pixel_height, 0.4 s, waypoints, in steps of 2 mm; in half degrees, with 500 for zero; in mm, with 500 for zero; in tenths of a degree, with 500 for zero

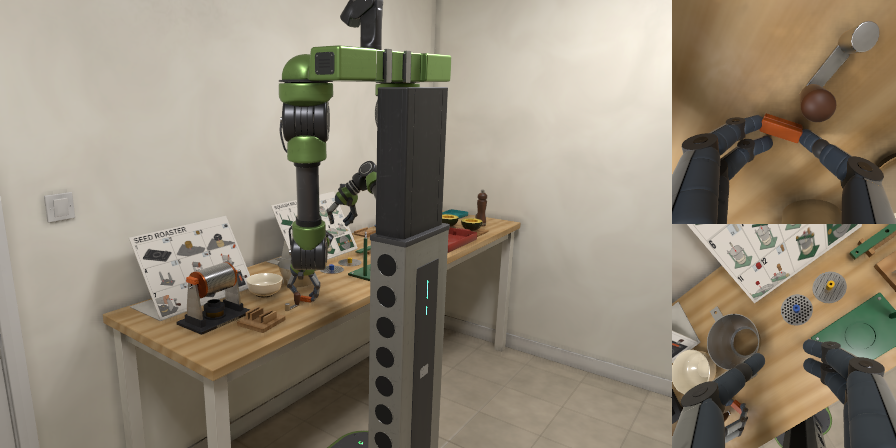R 12 512 2091, -24 91 34, 92 11 37, 41, tips 0 -30 145, 12 29 147, -12 29 147. L -115 739 1867, 6 99 9, -99 4 14, 32, tips 0 24 144, 12 -30 147, -12 -19 144. Base. Camera 1560, 0 24 97, 100 0 0

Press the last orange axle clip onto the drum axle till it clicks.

R338220524500500500501t500500500i500500500m500500500 L304288424500499500482t500488497i500519495m500505498 B500500500
